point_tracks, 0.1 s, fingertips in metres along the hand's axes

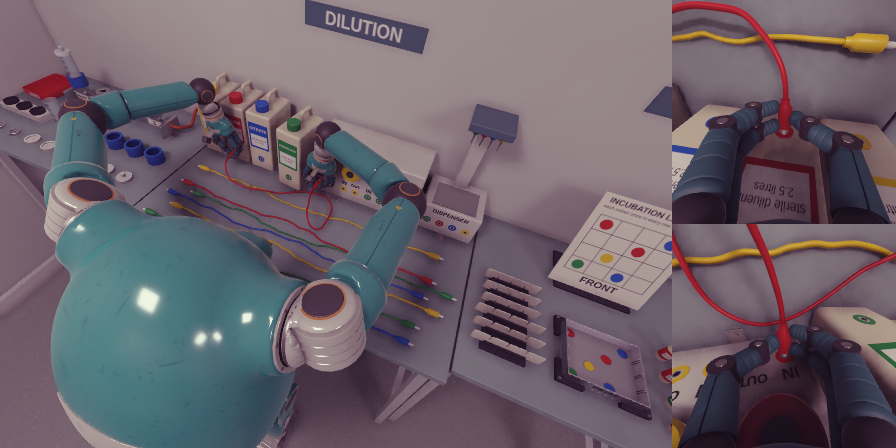R -61 -133 1060, -18 42 89, -89 -46 4, 8, tips 0 -13 144, 12 13 146, -12 12 146. L -358 -248 1121, 10 55 83, -92 -27 30, 8, tips 0 14 144, 12 -12 146, -12 -11 146. Base. Camera 784, 8 -64 -76
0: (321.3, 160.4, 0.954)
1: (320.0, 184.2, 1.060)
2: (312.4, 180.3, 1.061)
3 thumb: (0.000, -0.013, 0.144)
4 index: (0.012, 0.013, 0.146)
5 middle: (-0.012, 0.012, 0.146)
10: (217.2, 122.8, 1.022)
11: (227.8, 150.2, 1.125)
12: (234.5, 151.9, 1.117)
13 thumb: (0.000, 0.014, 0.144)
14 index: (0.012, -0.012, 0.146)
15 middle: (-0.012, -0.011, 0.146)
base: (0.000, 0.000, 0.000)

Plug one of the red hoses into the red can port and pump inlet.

0: (322.7, 158.8, 0.957)
1: (320.2, 182.0, 1.064)
2: (314.8, 179.3, 1.065)
3 thumb: (0.000, 0.015, 0.128)
4 index: (0.012, -0.012, 0.133)
5 middle: (-0.012, -0.012, 0.134)
10: (218.4, 121.9, 1.025)
11: (229.8, 149.5, 1.127)
12: (234.6, 150.7, 1.121)
13 thumb: (0.000, -0.015, 0.127)
14 index: (0.012, 0.014, 0.132)
15 middle: (-0.012, 0.012, 0.134)
